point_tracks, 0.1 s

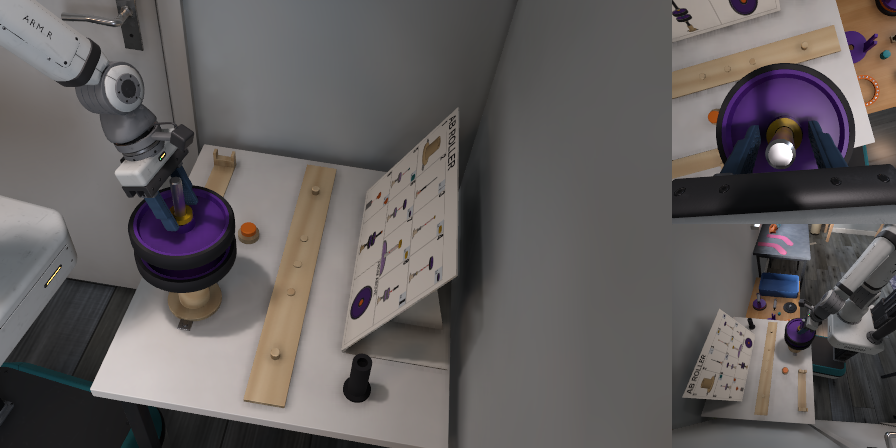R -249 -22 967, 27 73 62, -32 68 -66, 52. Camera 952, 7 -68 -73
0: (144.3, 148.4, 0.892)
1: (190.1, 194.7, 0.991)
2: (167.7, 224.7, 0.943)

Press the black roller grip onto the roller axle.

0: (142.9, 147.1, 0.891)
1: (188.9, 193.6, 0.989)
2: (166.4, 223.6, 0.942)
